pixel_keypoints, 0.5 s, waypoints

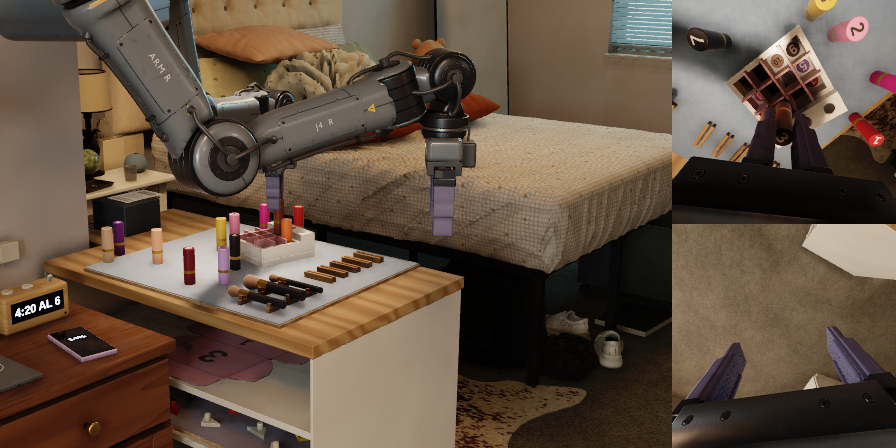R 153 -9 1475, 0 96 27, 5 -26 96, 94. L -131 -46 2169, -1 97 26, 14 -26 96, 22. Base. Camera 1460, 0 -96 -27

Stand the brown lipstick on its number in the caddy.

R606369500 L439409504440487502438493506 B500500500
